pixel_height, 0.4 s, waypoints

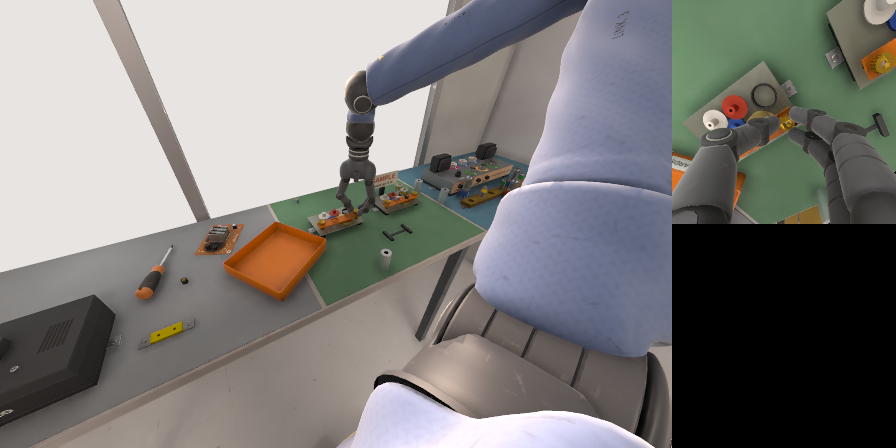R 67 423 651, 0 100 1, 99 0 -16, 10, tips 0 -17 176, 15 16 177, -15 16 178. Base. Head -40 37. Camera 487, 0 60 80, 100 0 0

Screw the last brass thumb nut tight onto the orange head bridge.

R355206064500591500490t500507497i500497499m500495499 B500500500 E500500
